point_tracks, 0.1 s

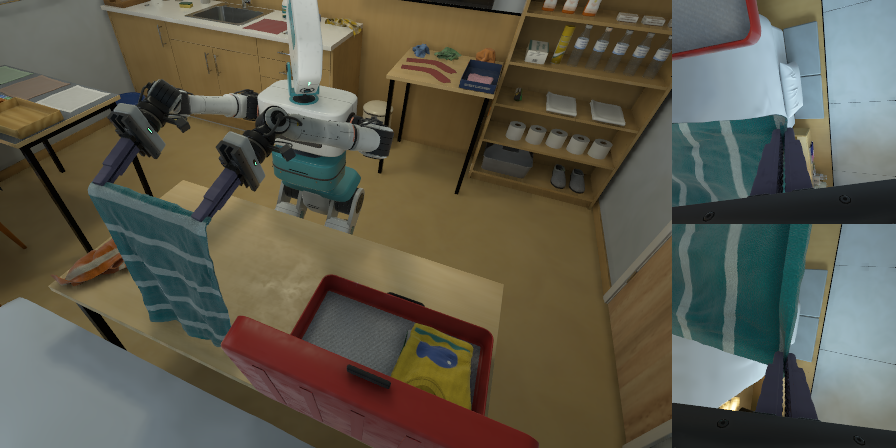R -493 -89 775, -31 85 -42, -11 -47 -87, 4. L -259 -14 706, -46 80 -37, -11 -47 -87, 4. Base. Camera 968, 3 -73 -69
0: (132.9, 138.3, 0.826)
1: (106.0, 184.2, 0.786)
2: (98.5, 177.7, 0.765)
10: (235.9, 169.4, 0.750)
11: (198.0, 212.9, 0.695)
12: (203.4, 218.9, 0.716)
base: (0.000, 0.000, 0.000)

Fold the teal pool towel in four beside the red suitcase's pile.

0: (128.8, 143.7, 0.821)
1: (100.6, 189.5, 0.778)
2: (93.6, 183.4, 0.759)
10: (233.4, 176.0, 0.746)
11: (194.9, 220.0, 0.690)
12: (199.3, 225.1, 0.707)
